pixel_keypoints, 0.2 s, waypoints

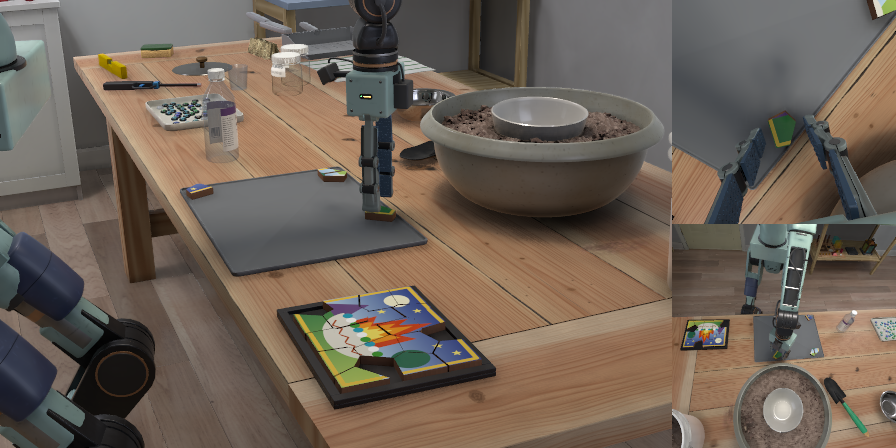R 62 -50 1394, 3 93 37, 33 -36 87, 54. Base. Camera 510, -3 -93 -37

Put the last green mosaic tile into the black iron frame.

R539340503
